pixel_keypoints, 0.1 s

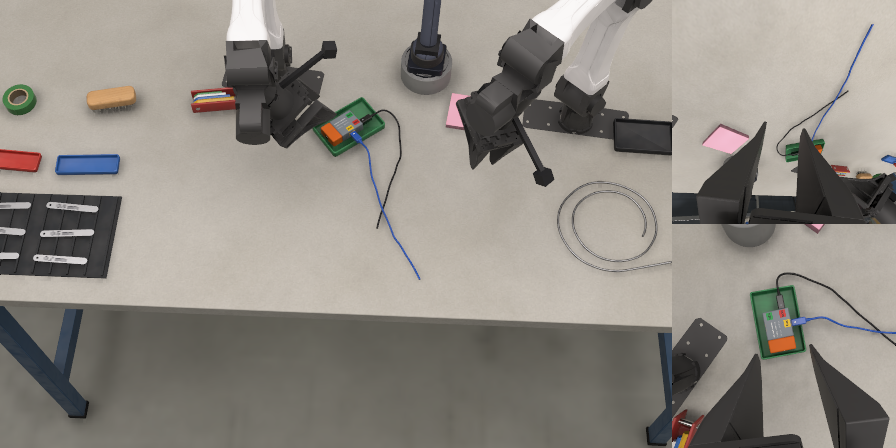R -24 -216 1706, 49 26 84, 55 66 -52, 53. L 253 -107 1603, -27 36 89, -90 23 -37, 37. Camera 1513, -4 -48 -88

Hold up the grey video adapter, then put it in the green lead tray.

R451282500475301500497337500 L677358500632411500660400500
